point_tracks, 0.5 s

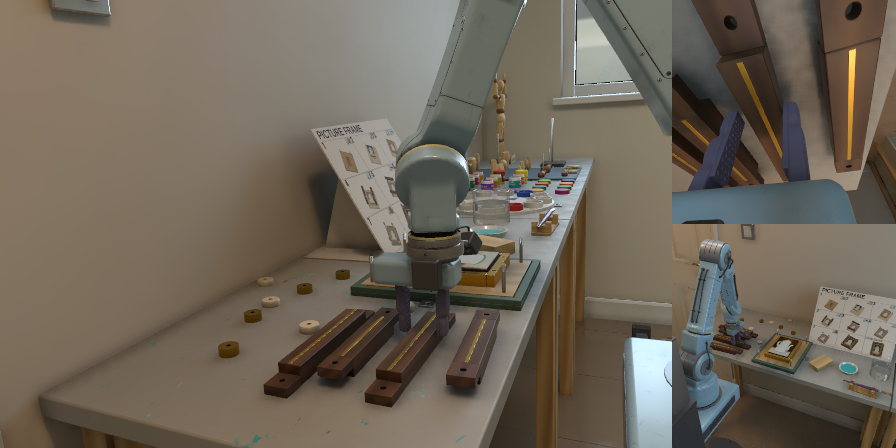R 128 126 705, 8 98 20, 89 2 -46, 38. Base. Camera 304, -7 -98 -20
0: (432.9, 230.4, 0.681)
1: (415.0, 321.2, 0.718)
2: (459.6, 326.2, 0.691)
base: (0.000, 0.000, 0.000)

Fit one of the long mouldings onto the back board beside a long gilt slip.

0: (432.9, 230.4, 0.681)
1: (429.2, 322.7, 0.709)
2: (444.6, 324.4, 0.700)
